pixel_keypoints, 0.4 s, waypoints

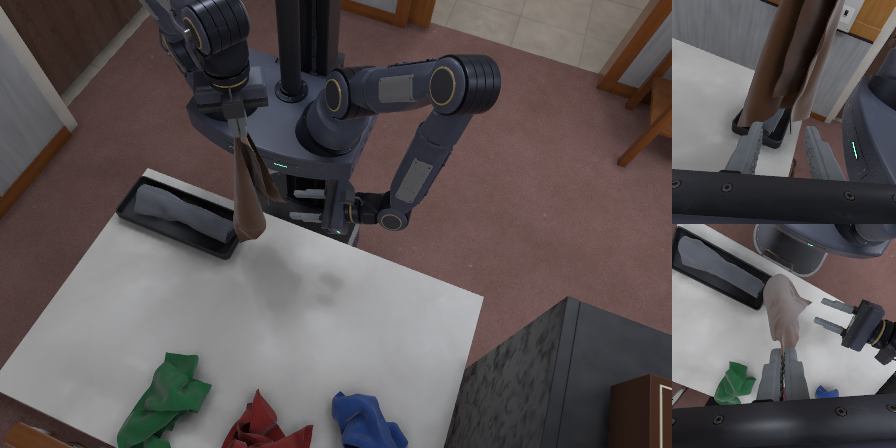R -171 -168 844, -4 47 88, 98 -14 12, 2. L -85 -43 1080, -94 -6 33, 16 -95 28, 41. Base. Camera 1940, 5 -47 -88

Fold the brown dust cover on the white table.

R393282500399358500408356500 L508468505460446505455483505 B500500500
